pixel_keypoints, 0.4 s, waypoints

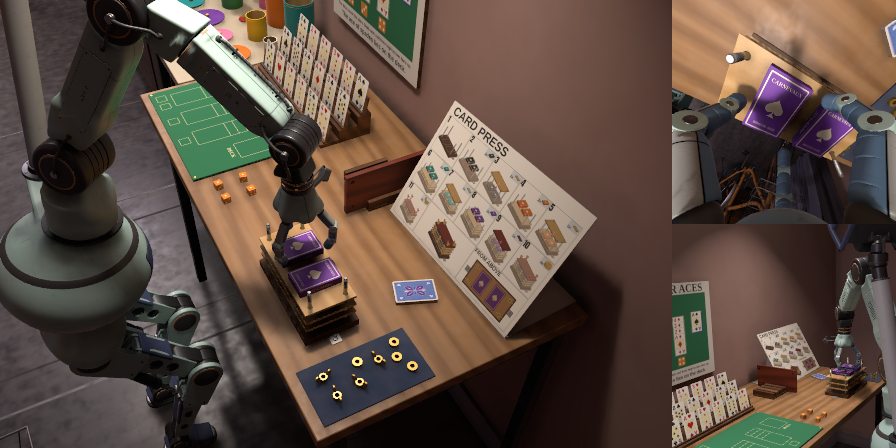R -72 35 1303, -1 70 71, 45 64 -63, 94, tips 0 -55 147, 47 28 146, -47 27 146. Base. Camera 1079, 0 -71 -71

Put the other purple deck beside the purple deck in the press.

R461455497454500492473544503t500512500i489494500m511494500 B500500500
